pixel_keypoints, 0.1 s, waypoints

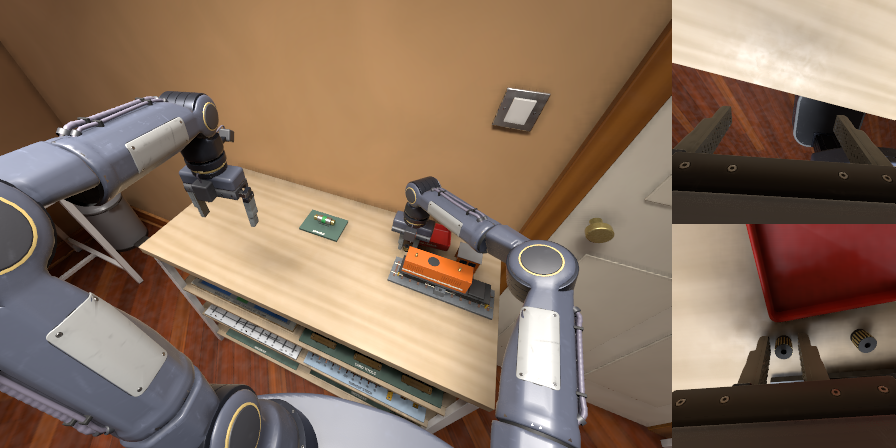R 223 73 858, 0 70 72, 91 30 -30, 29. L -235 -19 599, 0 69 72, 97 18 -17, 110. Base. Camera 683, 0 -69 -72

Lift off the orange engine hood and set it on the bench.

R585468424563502448588525415 L374417500419493500366478500 B500500500
